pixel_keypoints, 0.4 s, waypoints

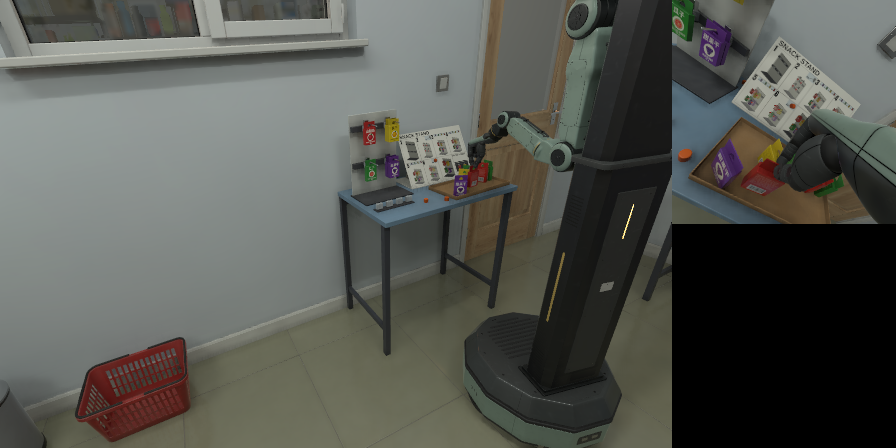R 665 -287 1599, 3 87 50, -38 -45 81, 0, tips 20 49 148, 22 65 150, 8 53 82, -13 49 74. Base. Camera 622, -8 -90 -43

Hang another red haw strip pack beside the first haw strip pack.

R641347478638385479635385479t501506498i501494498m500500495r500501496
